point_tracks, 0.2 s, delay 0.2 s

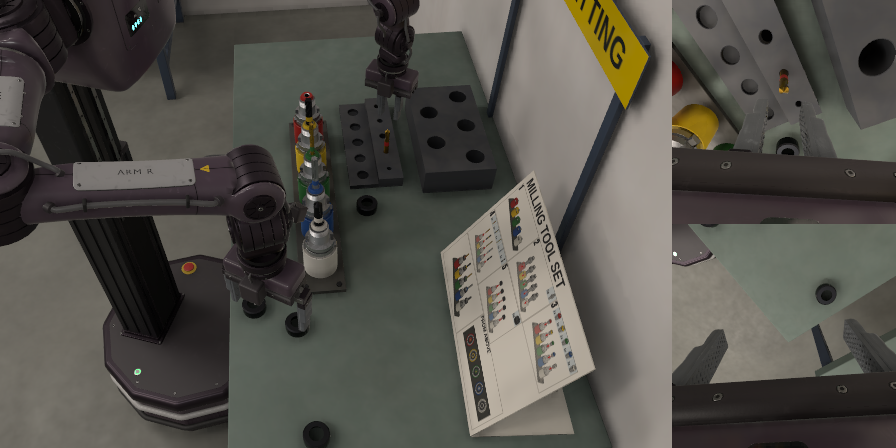R -103 130 1009, 0 63 78, 90 35 -28, 110. L 125 -264 1521, 1 63 77, 90 33 -28, 29. Base. Camera 1174, -1 -63 -78
0: (262.4, 261.1, 0.916)
1: (233.5, 290.5, 1.027)
2: (305.8, 322.3, 0.991)
10: (391.3, 68.8, 1.429)
11: (397.9, 113.6, 1.514)
12: (378.5, 107.6, 1.528)
base: (0.000, 0.000, 0.000)

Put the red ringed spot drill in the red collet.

0: (262.2, 260.9, 0.916)
1: (233.3, 290.3, 1.027)
2: (305.6, 322.1, 0.991)
10: (390.2, 78.1, 1.449)
11: (397.0, 121.7, 1.534)
12: (377.8, 115.8, 1.548)
